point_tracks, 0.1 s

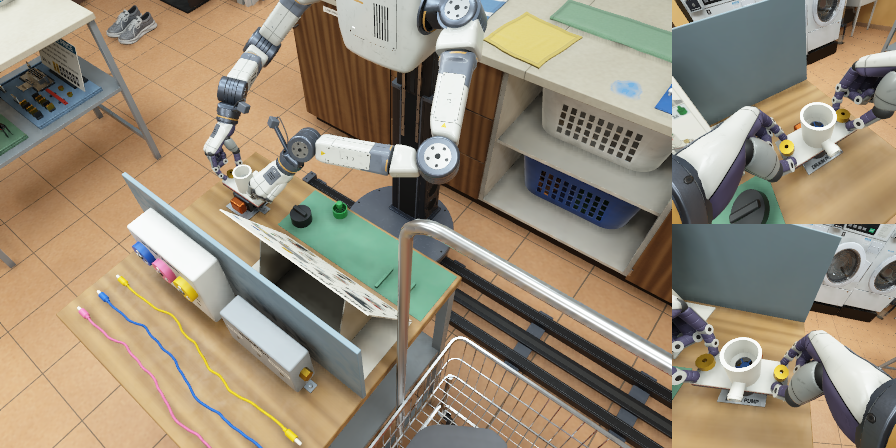R -296 -146 1486, 31 81 50, -81 50 -31, 18, tips 15 24 124, 15 69 125, 6 44 67, -10 41 59, -22 40 54. L -201 -88 1430, -19 30 94, 77 -55 33, 16, tips 15 -26 124, 15 -70 125, 7 -45 63, -11 -42 56, -22 -42 51. Base. Camera 1146, -8 -60 -79
0: (211.5, 133.0, 1.426)
1: (235.6, 168.0, 1.492)
2: (224.0, 174.3, 1.480)
3: (0.015, 0.024, 0.124)
4: (0.015, 0.069, 0.125)
5: (0.006, 0.044, 0.067)
6: (-0.010, 0.041, 0.059)
7: (-0.022, 0.040, 0.054)
10: (263.6, 173.3, 1.317)
11: (266.2, 186.9, 1.435)
12: (255.4, 193.9, 1.424)
13: (0.015, -0.026, 0.124)
14: (0.015, -0.070, 0.125)
15: (0.007, -0.045, 0.063)
16: (-0.011, -0.042, 0.056)
17: (-0.022, -0.042, 0.051)
base: (0.000, 0.000, 0.000)

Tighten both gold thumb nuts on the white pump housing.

0: (204.7, 137.6, 1.418)
1: (233.3, 167.2, 1.494)
2: (225.1, 176.0, 1.476)
3: (0.014, 0.024, 0.124)
5: (0.006, 0.044, 0.073)
6: (-0.010, 0.041, 0.062)
7: (-0.021, 0.040, 0.058)
10: (268.3, 168.2, 1.326)
11: (263.8, 185.8, 1.439)
12: (256.6, 195.2, 1.420)
13: (0.014, -0.026, 0.124)
14: (0.015, -0.069, 0.125)
16: (-0.011, -0.043, 0.055)
17: (-0.021, -0.042, 0.051)
